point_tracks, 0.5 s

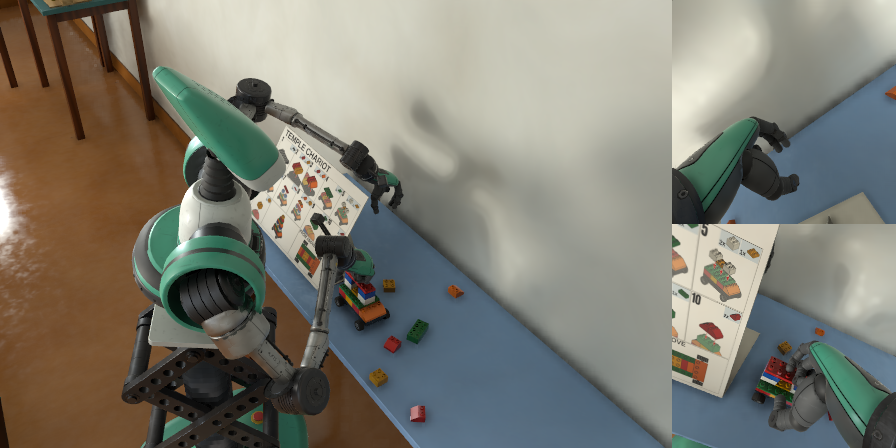R 33 137 1702, -22 63 75, 86 -24 45, 23, tips 16 20 106, 16 74 109, 7 43 74, -10 40 66, -22 40 59. L 137 -49 1871, -3 78 63, -84 33 -44, 42, tips 15 -18 124, 24 -75 125, 6 -75 125, -10 -40 66, -21 -39 59. Base. Camera 1285, 3 -78 -63
0: (359.3, 248.5, 1.613)
1: (340.5, 278.9, 1.693)
2: (354.9, 274.3, 1.712)
3: (0.016, 0.020, 0.106)
4: (0.016, 0.074, 0.109)
5: (0.007, 0.043, 0.074)
6: (-0.010, 0.040, 0.066)
7: (-0.022, 0.040, 0.059)
10: (387.1, 170.1, 1.796)
11: (374.9, 208.9, 1.858)
12: (392.6, 202.0, 1.885)
13: (0.015, -0.018, 0.124)
14: (0.024, -0.075, 0.125)
15: (0.006, -0.075, 0.125)
16: (-0.010, -0.040, 0.066)
17: (-0.021, -0.039, 0.059)
base: (0.000, 0.000, 0.000)

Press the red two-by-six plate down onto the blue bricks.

0: (357.4, 255.8, 1.635)
1: (338.9, 285.4, 1.715)
2: (353.1, 280.8, 1.735)
3: (0.017, 0.020, 0.106)
4: (0.016, 0.074, 0.108)
7: (-0.021, 0.040, 0.059)
10: (387.2, 170.2, 1.796)
11: (375.0, 209.1, 1.858)
12: (392.6, 202.2, 1.885)
13: (0.015, -0.019, 0.124)
16: (-0.010, -0.041, 0.065)
